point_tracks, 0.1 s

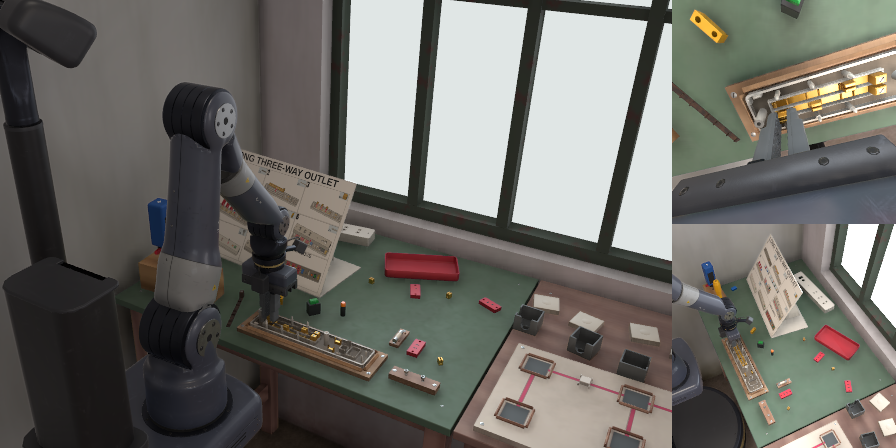R -142 194 1470, -3 89 45, 87 24 -43, 10. Base. Camera 882, 3 -89 -45
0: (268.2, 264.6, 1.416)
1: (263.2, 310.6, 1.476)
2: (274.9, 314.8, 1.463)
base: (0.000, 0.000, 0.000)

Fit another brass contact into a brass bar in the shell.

0: (268.4, 267.7, 1.419)
1: (265.4, 314.2, 1.477)
2: (273.1, 317.0, 1.468)
